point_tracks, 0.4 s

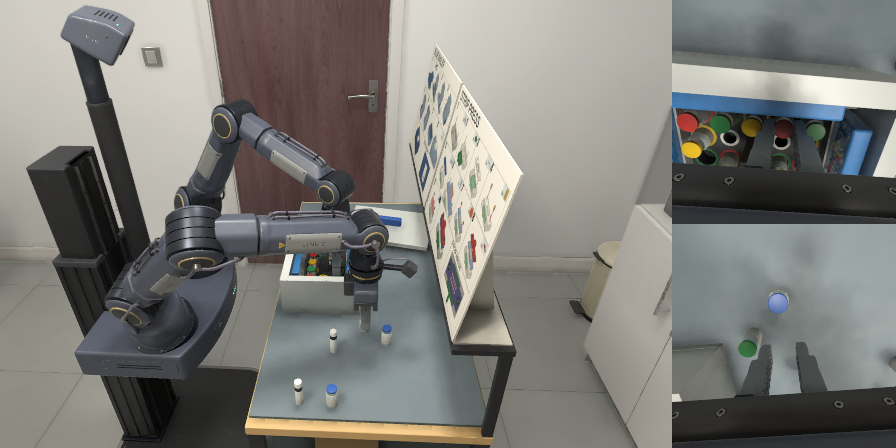R 63 205 993, 2 85 52, -6 52 -85, 24. L 3 109 1153, 2 85 52, -6 52 -85, 18. Base. Camera 774, -2 -85 -52
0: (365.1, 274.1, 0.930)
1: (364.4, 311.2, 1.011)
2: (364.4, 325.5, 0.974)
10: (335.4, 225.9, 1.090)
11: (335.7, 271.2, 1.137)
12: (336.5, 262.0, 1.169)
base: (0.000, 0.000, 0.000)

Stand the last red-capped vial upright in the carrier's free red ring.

0: (365.2, 274.1, 0.930)
1: (364.5, 309.3, 1.016)
2: (364.5, 327.5, 0.969)
10: (335.3, 226.0, 1.090)
11: (335.5, 273.1, 1.131)
12: (336.6, 260.3, 1.176)
